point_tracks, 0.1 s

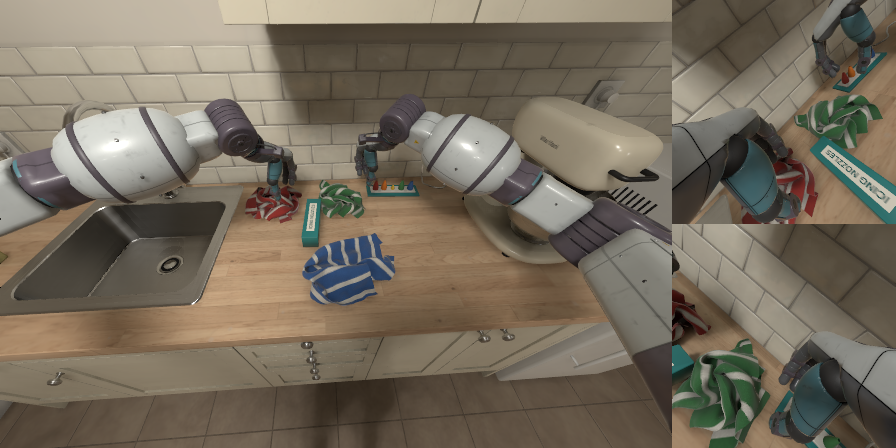R 101 -165 761, -1 71 70, -30 -67 68, 44, tips 21 26 153, 30 91 155, 6 90 155. L -161 -113 687, -1 70 71, -28 68 -68, 60, tips 21 -18 154, 30 -98 154, 6 -99 155. Base. Head -5 45. Camera 1448, 0 -71 -71
0: (368.7, 140.2, 0.677)
1: (368.4, 179.6, 0.739)
2: (361.1, 169.6, 0.783)
3: (0.021, 0.026, 0.153)
4: (0.030, 0.091, 0.155)
5: (0.006, 0.090, 0.155)
10: (275.4, 149.6, 0.601)
11: (276.6, 194.0, 0.660)
12: (288.1, 179.1, 0.714)
13: (0.021, -0.018, 0.154)
14: (0.030, -0.098, 0.154)
15: (0.006, -0.099, 0.155)
base: (0.000, 0.000, 0.000)
head: (-0.086, 0.785)

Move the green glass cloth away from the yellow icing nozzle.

0: (353.4, 142.2, 0.679)
1: (354.3, 182.4, 0.737)
2: (348.0, 170.4, 0.789)
3: (0.021, 0.020, 0.153)
4: (0.029, 0.096, 0.155)
5: (0.006, 0.096, 0.155)
10: (260.5, 150.4, 0.591)
11: (262.9, 195.3, 0.650)
12: (276.4, 180.2, 0.703)
15: (0.006, -0.099, 0.154)
